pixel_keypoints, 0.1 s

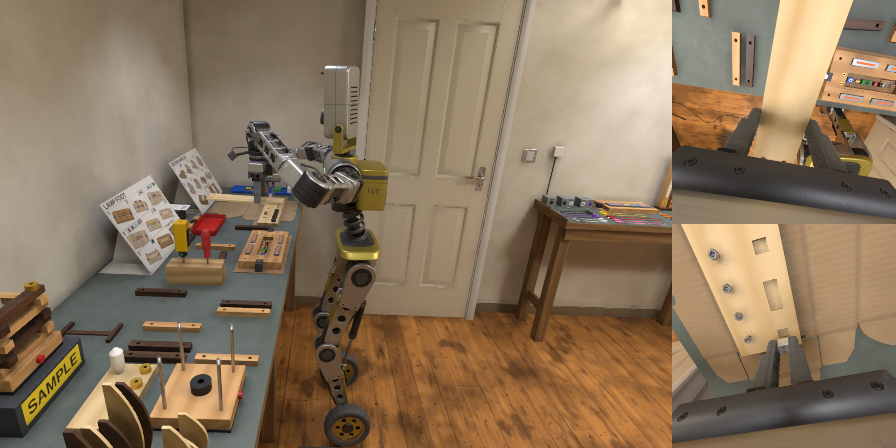R -367 -170 2305, -5 93 35, -100 -4 -4, 13. L -247 -89 1336, -5 94 35, 6 -34 94, 57. Base. Camera 742, 5 -93 -35

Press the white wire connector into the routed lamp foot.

R434415489436448489432447489 L423403500426454496421462504 B500500500
